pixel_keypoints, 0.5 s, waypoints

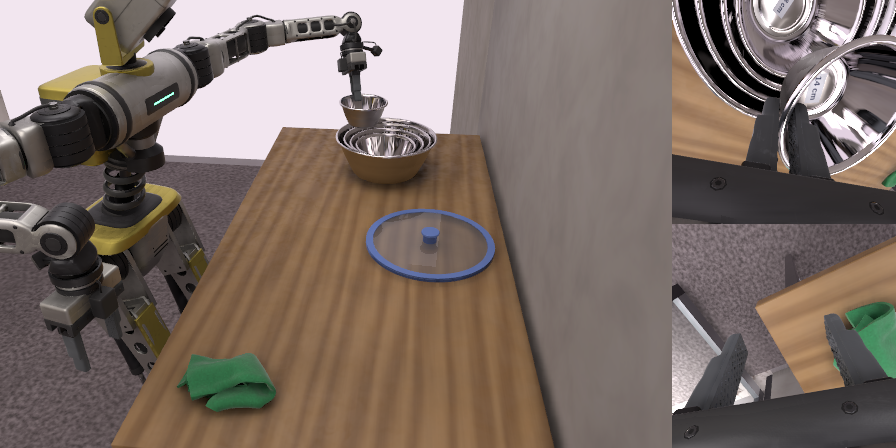R -363 187 869, 0 85 52, 33 -49 81, 64. L 61 -374 1675, 10 99 13, 24 10 -96, 10. Base. Camera 767, 0 -85 -52

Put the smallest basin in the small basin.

R245587500245709500281655500 L535248502542309506539311500 B500500500
